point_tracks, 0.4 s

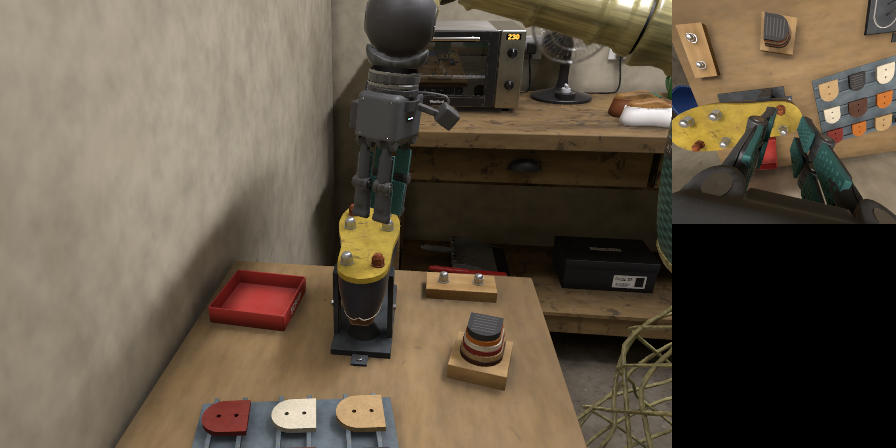R 58 -29 764, -8 92 37, -52 28 -81, 30. Camera 535, -2 -91 -41
0: (388.9, 111.7, 0.720)
1: (387.0, 196.6, 0.785)
2: (369.8, 206.0, 0.744)

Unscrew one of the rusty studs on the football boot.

0: (376.5, 133.6, 0.724)
1: (385.0, 214.0, 0.791)
2: (364.3, 226.2, 0.756)
